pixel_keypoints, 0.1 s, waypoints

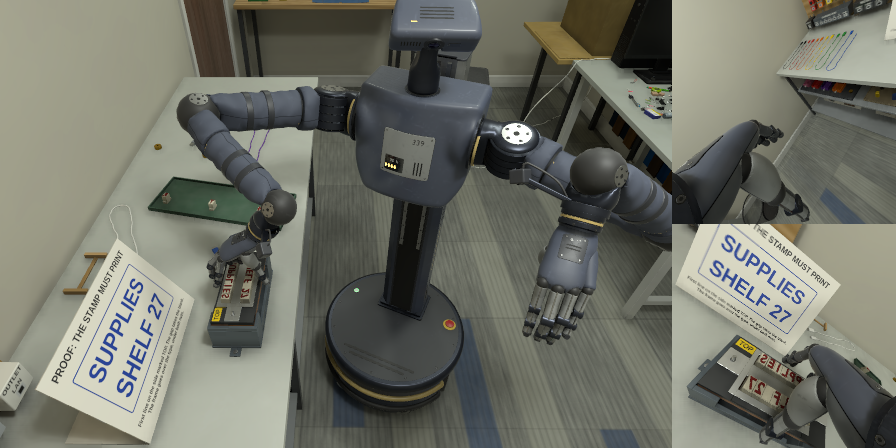R -218 128 1007, 1 78 62, -100 0 2, 96, tips 15 -11 123, 24 101 126, 6 105 125, -10 41 63, -21 39 59. L 325 128 713, 0 74 67, 44 -61 66, 96, tips 15 12 123, 21 -106 124, 4 -106 125, -12 -107 122, -28 -104 102. Base. Camera 1690, 0 -74 -67

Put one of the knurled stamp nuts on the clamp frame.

R395521496429581497379580497t500500500i499504499m500501500r500500501l500500500 L723539499 B500500500
